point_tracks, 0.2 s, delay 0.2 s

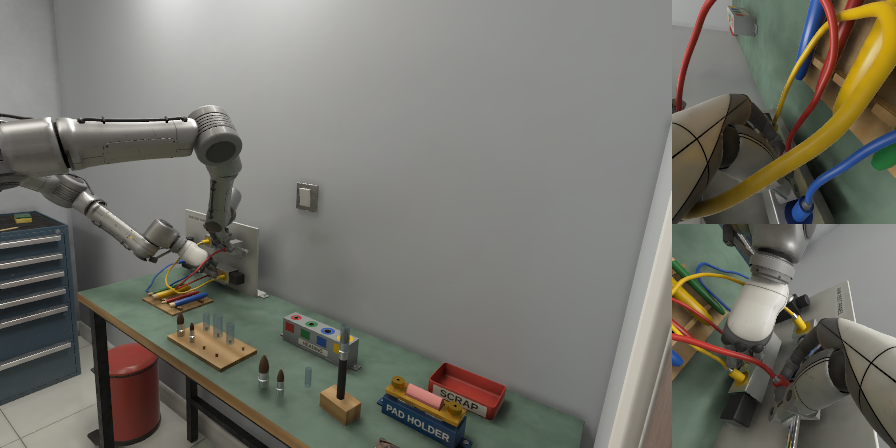R -373 89 1341, 22 84 49, -73 -19 66, 1, tips 18 38 121, 20 62 123, 7 49 68, -11 47 60. L -443 181 1410, 32 56 77, -81 -25 52, 2, tips 18 -38 122, 19 -63 122, 7 -49 67, -11 -47 60. Base. Camera 567, 6 -97 -22
0: (212.6, 219.2, 1.282)
1: (227.4, 249.8, 1.334)
2: (224.1, 248.4, 1.348)
3: (0.018, 0.038, 0.121)
4: (0.020, 0.062, 0.123)
5: (0.007, 0.049, 0.068)
6: (-0.011, 0.047, 0.060)
10: (191.3, 257.0, 1.318)
11: (209.3, 272.6, 1.416)
12: (213.3, 274.5, 1.404)
13: (0.018, -0.038, 0.122)
14: (0.019, -0.063, 0.122)
15: (0.007, -0.049, 0.067)
16: (-0.011, -0.047, 0.060)
base: (0.000, 0.000, 0.000)

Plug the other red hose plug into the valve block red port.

0: (212.3, 219.3, 1.281)
1: (227.1, 249.8, 1.334)
2: (223.9, 248.4, 1.347)
3: (0.016, 0.068, 0.106)
4: (0.025, 0.032, 0.100)
6: (-0.011, 0.046, 0.059)
10: (189.8, 256.0, 1.332)
11: (210.8, 273.3, 1.420)
12: (214.4, 274.0, 1.409)
13: (0.022, -0.071, 0.104)
14: (0.026, -0.034, 0.102)
15: (0.007, -0.048, 0.068)
